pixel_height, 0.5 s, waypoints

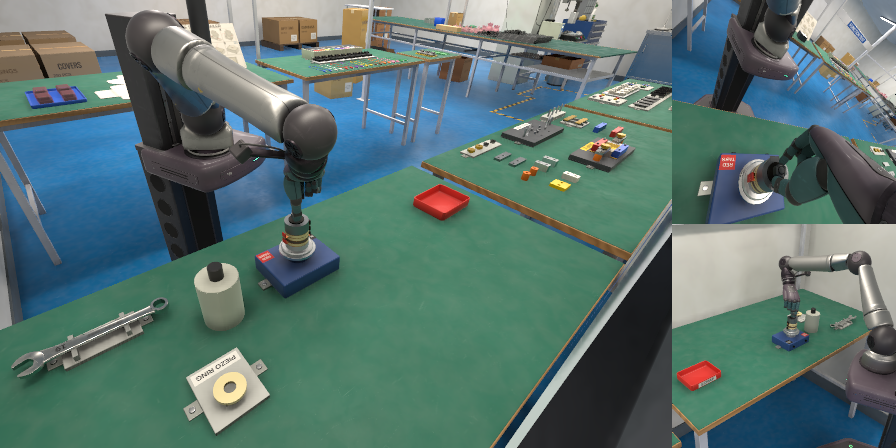R -64 384 580, -1 100 0, -17 0 98, 9, tips 14 31 125, 15 65 126, 6 45 63, -10 42 56, -22 42 51. Base. Camera 542, 2 58 82, 100 -4 0

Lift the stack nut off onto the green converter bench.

R295211158500600499507t500494500i500504500m500498507r500498506l501497506 B500500500
